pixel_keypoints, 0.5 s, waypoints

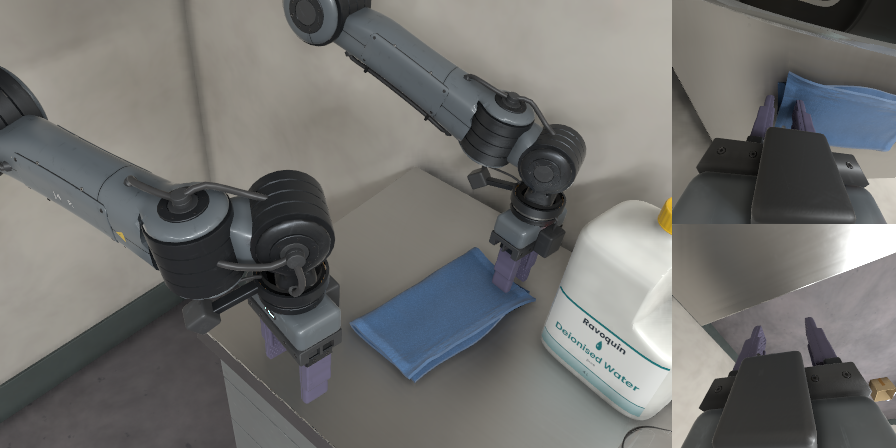R -43 151 673, -1 73 68, 60 55 -58, 58. L 257 75 923, -6 75 66, -79 37 -50, 28. Base. Camera 1521, 2 -73 -68

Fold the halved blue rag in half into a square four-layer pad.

R455599500439674500480748500 L690489502663587507675576496 B500500500
